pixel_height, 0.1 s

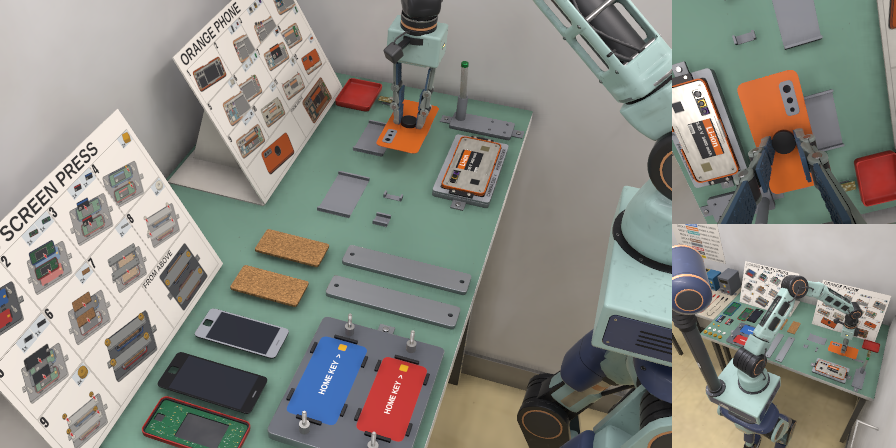R 155 853 1334, 0 100 2, -94 -1 34, 30. Base. Camera 933, 1 64 76, 100 -2 0

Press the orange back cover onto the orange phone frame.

R441123082499500500492
